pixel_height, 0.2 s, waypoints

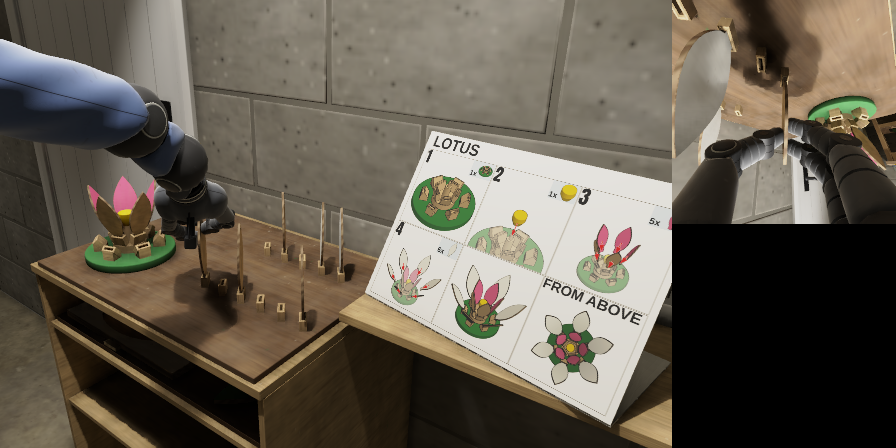R -241 379 905, -12 66 74, -99 -5 -11, 0, tips 0 -10 176, 15 10 178, -15 11 177. Base. Camera 511, 0 38 93, 100 -1 0

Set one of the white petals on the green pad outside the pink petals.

R198213157500500500500t500523487i500480490m500482492 B500500500
